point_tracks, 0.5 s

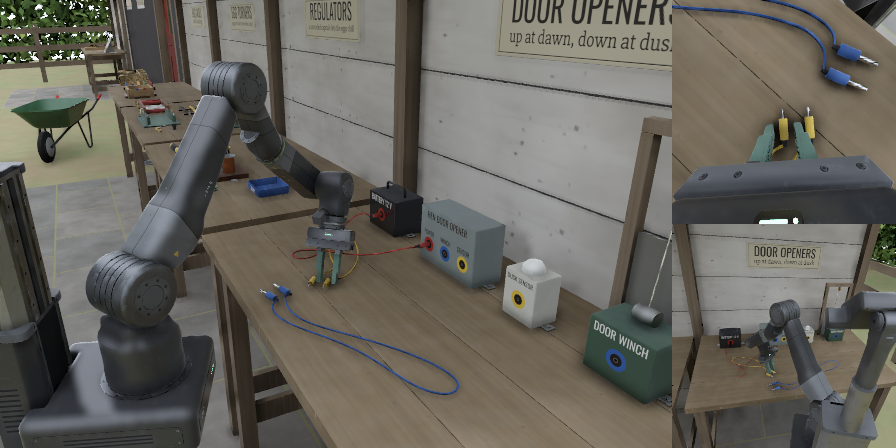R -21 132 1333, -9 100 1, -95 -9 28, 28. Base. Camera 630, -2 -93 -37
0: (330.9, 228.1, 1.333)
1: (335.5, 278.0, 1.327)
2: (317.1, 275.7, 1.340)
base: (0.000, 0.000, 0.000)

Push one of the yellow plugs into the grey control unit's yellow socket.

0: (334.6, 221.9, 1.324)
1: (334.1, 271.4, 1.323)
2: (326.3, 270.5, 1.328)
